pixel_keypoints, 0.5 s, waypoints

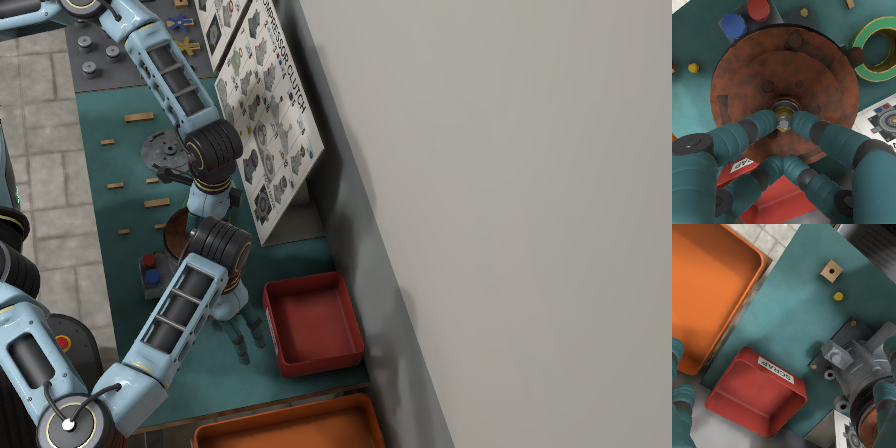R -186 152 1465, -13 55 82, -77 -58 26, 112, tips 19 -74 126, 19 74 126, -19 74 126, -19 -74 126. L -213 6 1599, -13 55 82, 26 -78 57, 7, tips 18 11 130, 19 -12 130, -19 -5 130, -19 5 130. Base. Camera 1553, 13 -55 -82

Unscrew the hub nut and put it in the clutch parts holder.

R383587500t500500500i500501499m500500499r500500500 L376436503374490502376505505t500486494i500522489m500522487r500479487 B500500500
